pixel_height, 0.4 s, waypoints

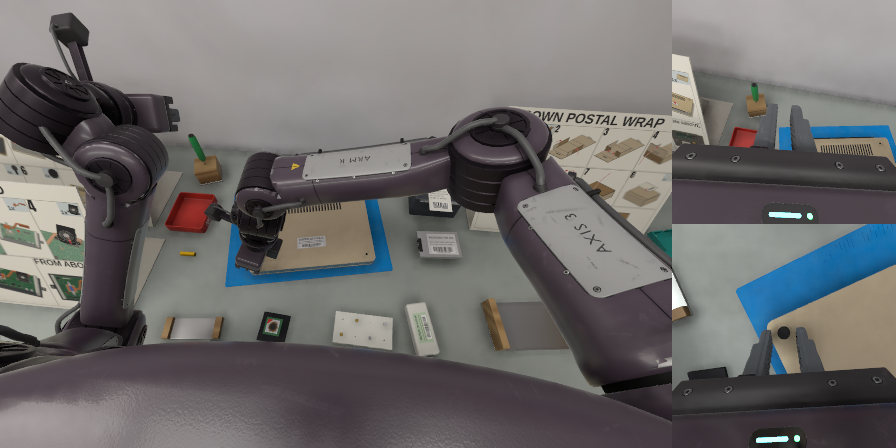R -179 583 266, -28 96 7, 23 0 97, 26. L -286 310 404, -1 62 78, 100 0 1, 14. Base. Camera 642, 0 85 52, 100 0 0

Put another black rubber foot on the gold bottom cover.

R266250098500510500500 L165114331500500500500 B500500500
